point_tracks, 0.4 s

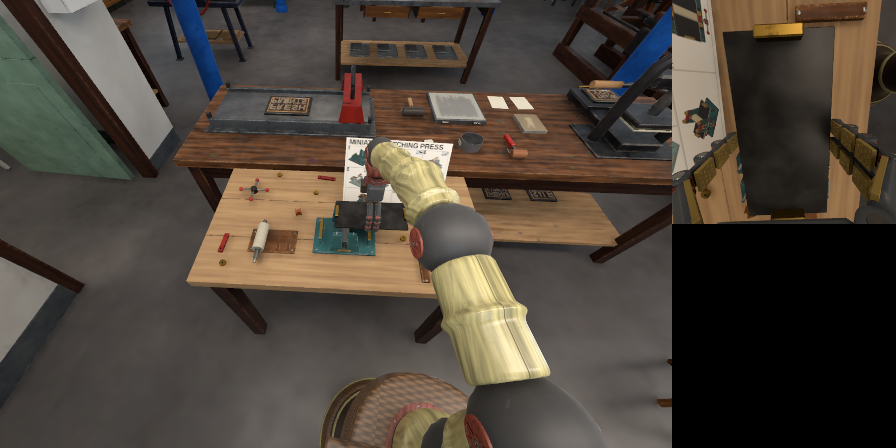R 127 -33 951, 1 61 79, -6 79 -61, 123. Base. Head 13 53. Camera 898, 0 -60 -80
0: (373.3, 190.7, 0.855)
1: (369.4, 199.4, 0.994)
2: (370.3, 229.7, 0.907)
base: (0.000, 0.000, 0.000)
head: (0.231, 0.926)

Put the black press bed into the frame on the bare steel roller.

0: (369.7, 190.1, 0.861)
1: (366.0, 199.4, 0.997)
2: (366.6, 227.7, 0.917)
